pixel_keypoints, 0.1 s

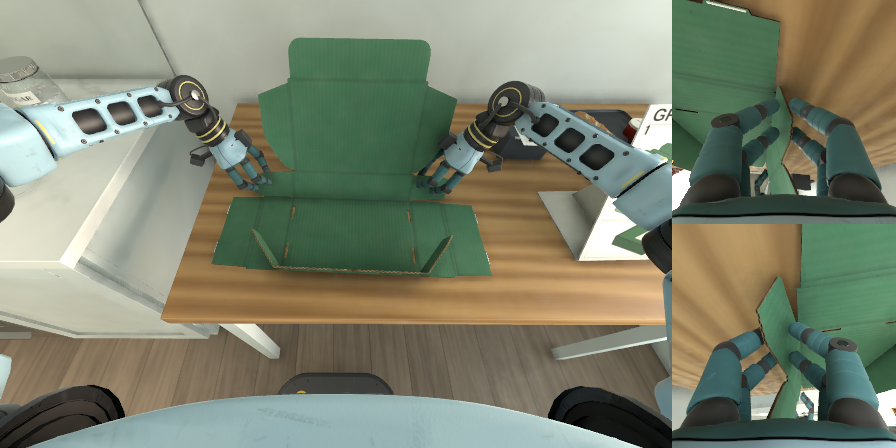R 215 -97 627, -42 49 76, -17 78 -60, 9, tips 18 -13 131, 19 12 131, -19 13 131, -19 -12 131. L -179 -105 633, 42 51 75, -11 -79 61, 9, tips 19 13 131, 19 -12 131, -19 -13 131, -19 12 131. Base. Head 0 56. Camera 515, 0 -56 -83

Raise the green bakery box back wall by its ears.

R638389482597439484595447489t500500500i500500500m500500500r500500500 L393379488428429495431443485t500500500i500500500m500500500r500500500 B500500500
